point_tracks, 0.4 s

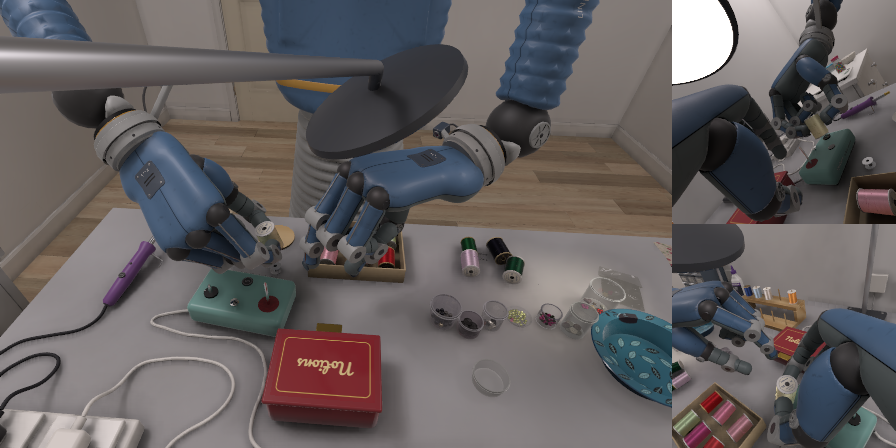R -99 27 570, 61 46 65, 31 62 -72, 11, tips 30 48 176, 32 99 179, 11 71 102, -19 68 91. L 1 50 541, -48 81 33, 75 19 63, 31, tips 27 -36 198, 27 -114 200, 10 -70 117, -18 -64 106. Camera 501, 1 -77 -64
0: (204.9, 202.3, 0.492)
1: (268.5, 234.3, 0.581)
2: (272.2, 247.6, 0.559)
3: (0.030, 0.048, 0.176)
4: (0.032, 0.099, 0.179)
5: (0.011, 0.071, 0.102)
6: (-0.019, 0.068, 0.091)
10: (378.5, 187.4, 0.501)
11: (348.4, 259.3, 0.557)
12: (322.1, 254.8, 0.525)
13: (0.027, -0.036, 0.198)
14: (0.027, -0.114, 0.200)
15: (0.010, -0.070, 0.117)
16: (-0.018, -0.064, 0.106)

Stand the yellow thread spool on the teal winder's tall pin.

0: (178.8, 209.6, 0.439)
1: (236.6, 260.2, 0.527)
2: (237.8, 270.3, 0.513)
3: (0.031, 0.057, 0.173)
4: (0.034, 0.089, 0.175)
6: (-0.019, 0.067, 0.091)
10: (377.4, 189.0, 0.495)
11: (350.0, 262.9, 0.550)
12: (323.1, 259.3, 0.518)
15: (0.011, -0.070, 0.119)
16: (-0.018, -0.064, 0.107)
